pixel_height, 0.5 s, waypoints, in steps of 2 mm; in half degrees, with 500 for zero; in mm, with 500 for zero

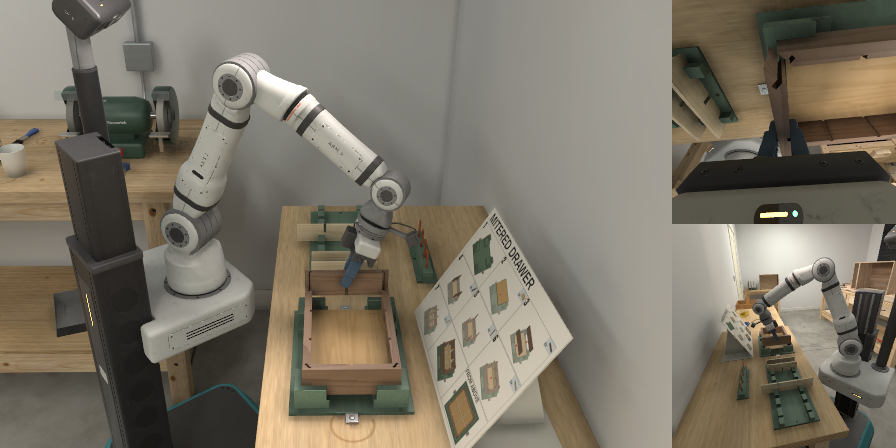R 28 768 1151, -38 92 -2, 2 -2 -100, 15. Camera 1717, 0 48 88, 100 -1 0

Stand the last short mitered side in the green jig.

R345281471500500500486
